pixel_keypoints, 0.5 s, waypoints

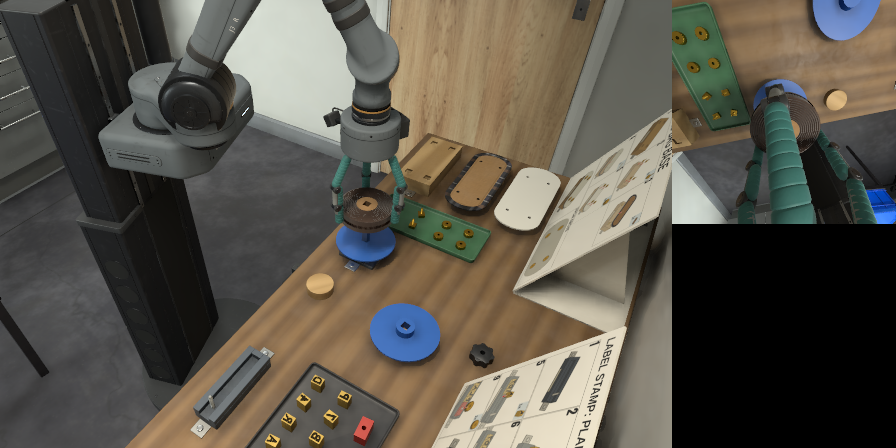R 58 -30 973, 1 75 67, -1 67 -75, 103. Base. Camera 746, -1 -74 -67

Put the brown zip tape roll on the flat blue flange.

R532405510529455505530512514 B500500500
